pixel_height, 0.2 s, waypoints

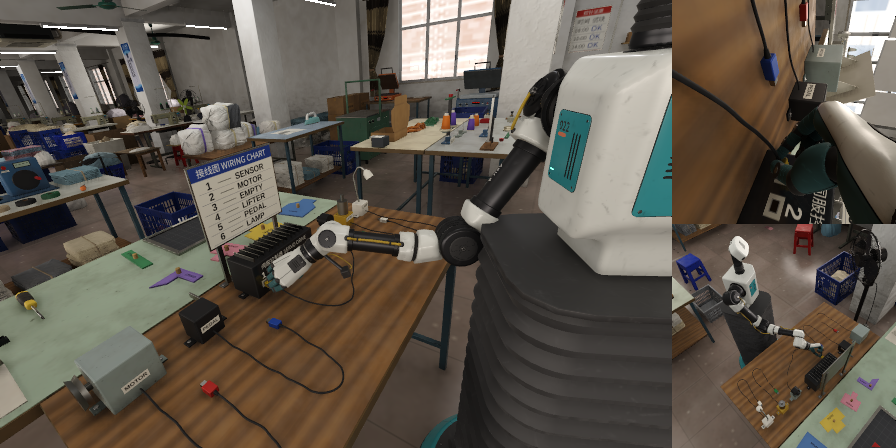R -215 520 705, -62 67 41, -56 0 -83, 0, tips 16 38 123, 16 55 124, 7 44 73, -10 40 65, -21 39 58. Base. Camera 563, -4 43 90, 100 9 0

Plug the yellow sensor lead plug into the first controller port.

R274283045500500500500t504530485i506472485m500500497r500500498l500500499
